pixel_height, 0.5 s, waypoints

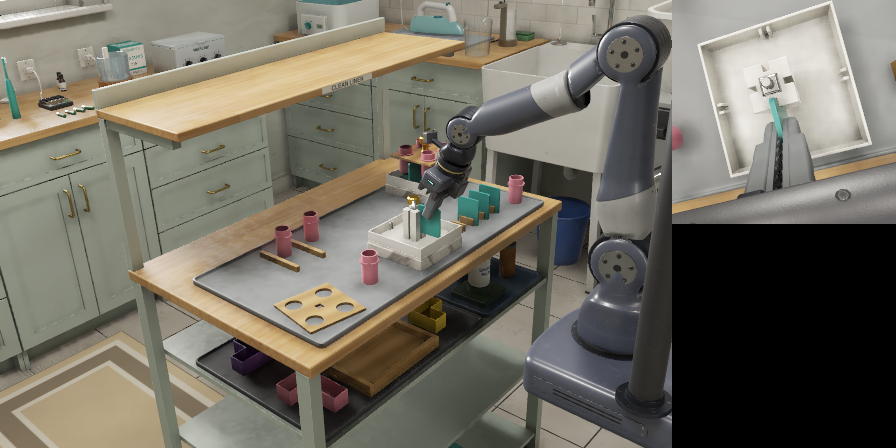R 165 649 1425, -30 91 28, 68 0 73, 3. Base. Camera 761, -2 42 91, 100 5 0

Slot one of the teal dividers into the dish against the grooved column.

R429216100500500500497 B500500500
